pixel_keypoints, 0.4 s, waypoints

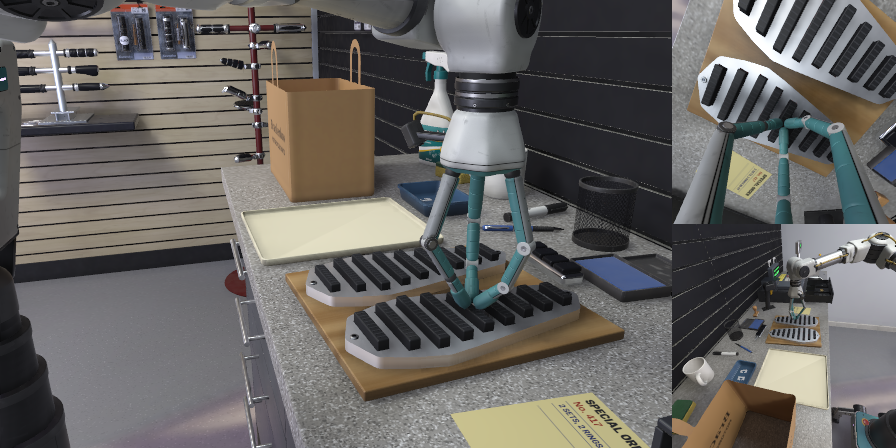R 149 79 608, 2 94 33, 94 -13 32, 4, tips 0 -9 199, 7 3 199, -7 4 199. Base. Camera 323, -1 -94 -33

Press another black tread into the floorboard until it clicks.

R639435492619599490642593493t500502502i502503504m498503504 B499500500
